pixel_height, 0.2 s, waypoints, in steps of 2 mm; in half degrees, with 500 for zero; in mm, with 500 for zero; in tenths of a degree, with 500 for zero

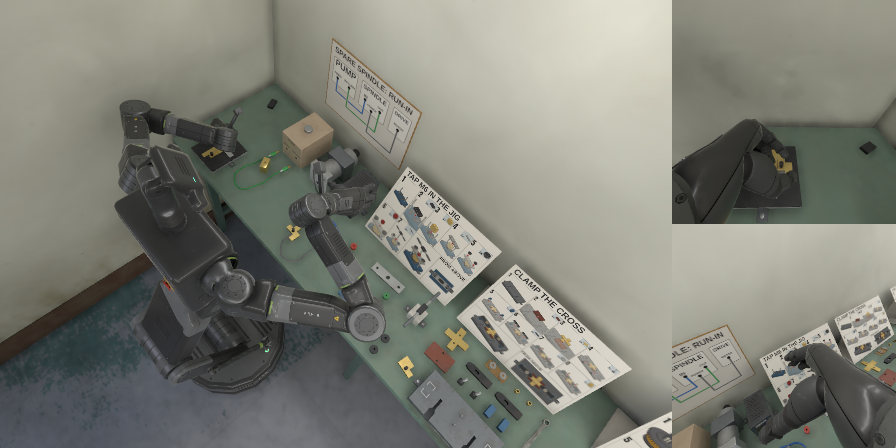R 143 979 660, 9 64 77, 100 -4 -9, 96, tips 15 -12 123, 21 106 124, 4 106 125, -13 107 122, -28 104 102. L -273 1271 1086, 32 79 53, 85 1 -53, 10, tips 15 -29 125, 15 -65 126, 6 -43 72, -10 -40 65, -21 -39 57. Base. Camera 2282, 9 87 48, 99 -10 0

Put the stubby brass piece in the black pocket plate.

R350185652 L233127518500507500500t500500500i500500500m500499502r500500501l500500501 B500500500
